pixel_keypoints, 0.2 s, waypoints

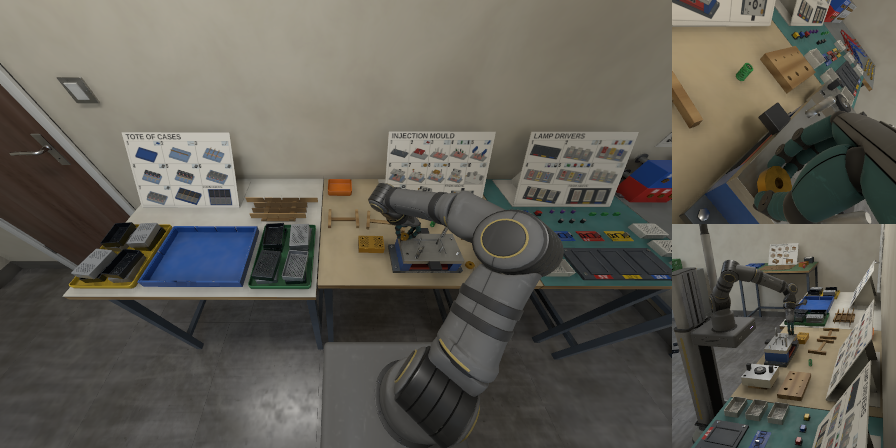R 228 39 747, 0 67 74, 99 -9 9, 19, tips 14 23 105, 20 55 105, 5 56 105. Base. Head 0 48. Camera 676, 0 -67 -74

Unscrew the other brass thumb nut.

R576477498565519493569513504t499513496i500494499m500494498 E501501
